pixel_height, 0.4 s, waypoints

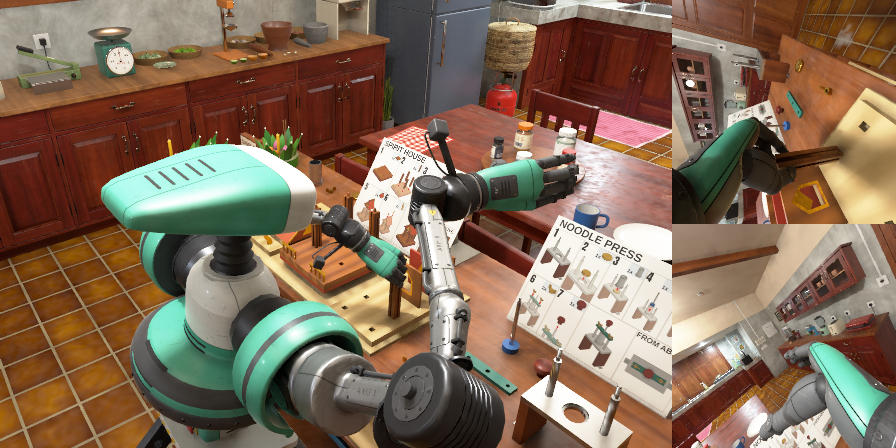R 318 389 850, 52 20 83, 84 -29 -45, 96, tips 15 -12 123, 21 106 124, 4 106 125, -13 107 122, -28 104 102. L 146 839 1148, 49 79 37, -61 0 79, 7, tips 15 -30 124, 16 -60 125, 7 -43 71, -9 -40 62, -21 -39 56. Base. Camera 986, 0 51 86, 100 0 0

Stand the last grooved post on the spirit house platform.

R531164598500500500500 L392258205500500500493t500493498i501508497m500500495r500500496l500500497 B500500500
